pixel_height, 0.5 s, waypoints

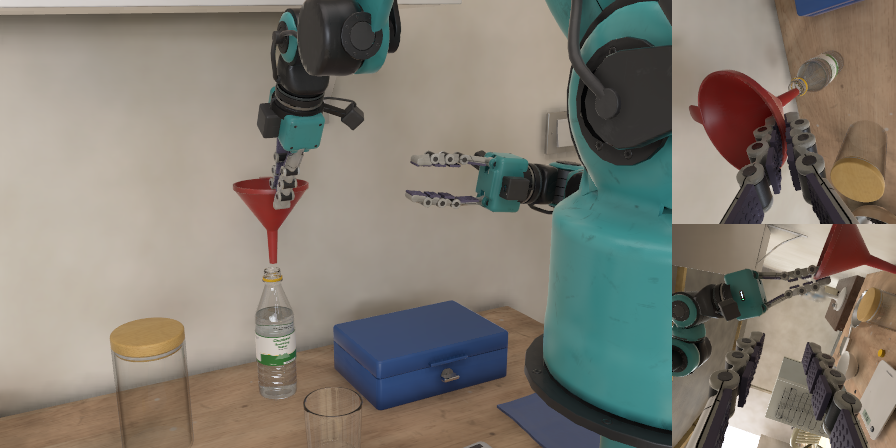R 121 208 1007, -92 -13 -36, -15 99 2, 40. L -86 225 1004, -21 87 45, 36 50 -79, 4. Camera 570, -1 26 97, 100 2 0

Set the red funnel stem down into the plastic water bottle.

L276199337505500498496
